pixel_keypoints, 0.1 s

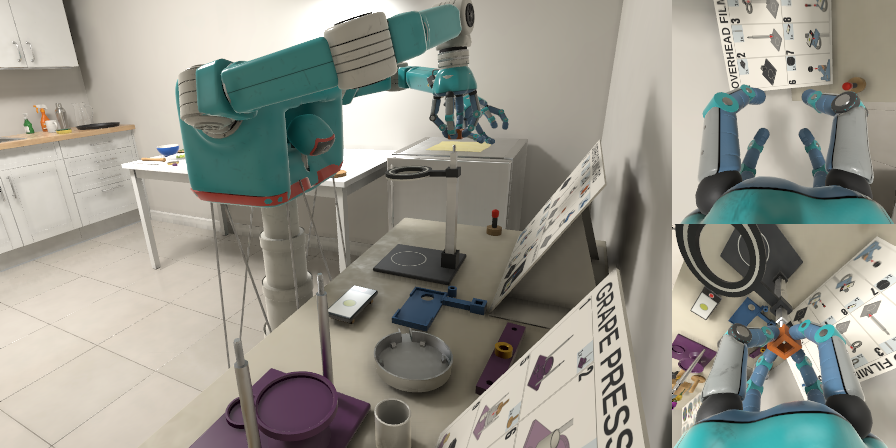R 246 -188 853, 12 95 28, 86 4 -50, 19, tips 0 -16 121, 17 0 121, 0 17 122, -16 0 122. L 413 -242 1097, 44 77 -46, -86 51 2, 56, tips 0 34 123, 35 0 123, 0 -35 123, -35 0 123. Base. Camera 441, -6 -94 -34

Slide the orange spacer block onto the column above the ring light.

R616272501612365497624363505t500528479i462500467m500461467r538500467 L628320500641374500667351500t500499500i500500500m500500500r500500500 B500500500
